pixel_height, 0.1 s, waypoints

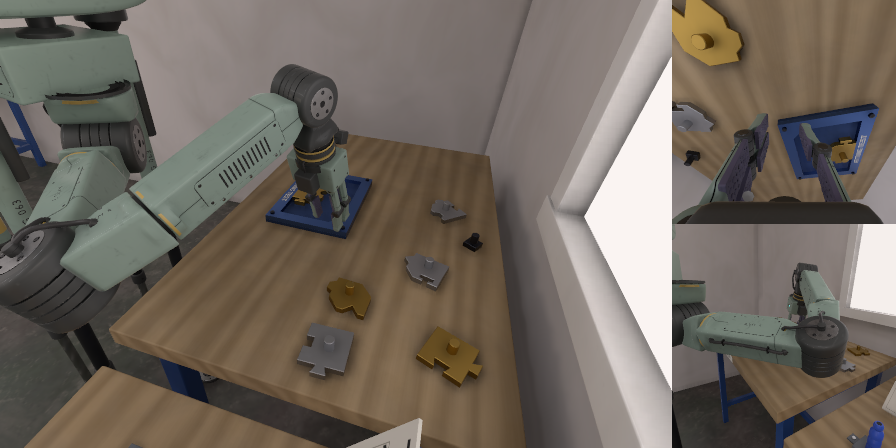R 2 365 557, 16 95 28, -86 0 50, 40. Base. Camera 461, 3 57 82, 100 -5 0

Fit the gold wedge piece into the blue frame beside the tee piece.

R336236093500538499500 B500500500
